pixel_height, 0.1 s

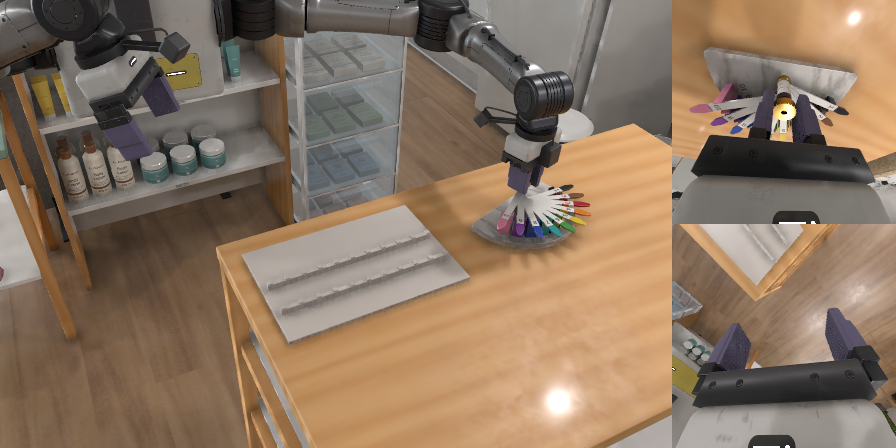R -242 432 725, 34 94 -2, -14 3 -99, 94. L 342 689 961, 0 100 0, 76 0 65, 25. Base. Camera 768, 0 64 77, 100 0 0

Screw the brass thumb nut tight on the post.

R149125335 L523180078500500500515 B500500500
